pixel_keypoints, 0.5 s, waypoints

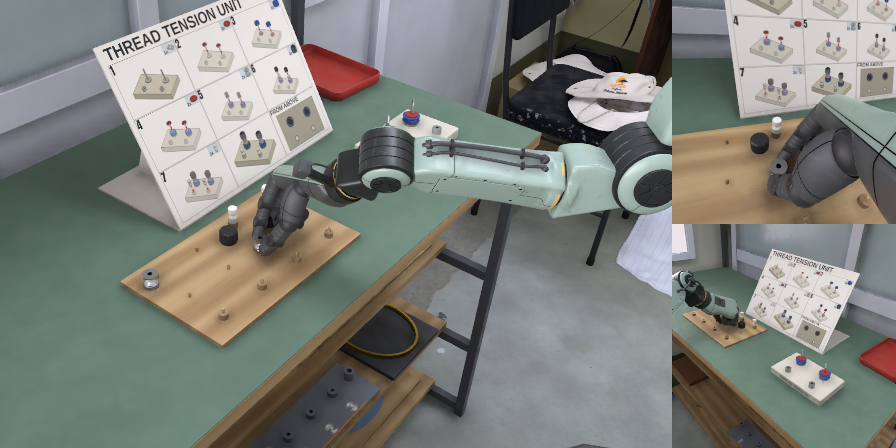R -109 20 1131, -51 78 36, -35 -57 74, 7, tips 19 38 149, 21 75 150, 8 53 89, -13 49 80. Camera 721, 6 -80 -59

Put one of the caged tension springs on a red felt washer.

R467411493430512495426501491t500507498i501493498m500500493r500500494
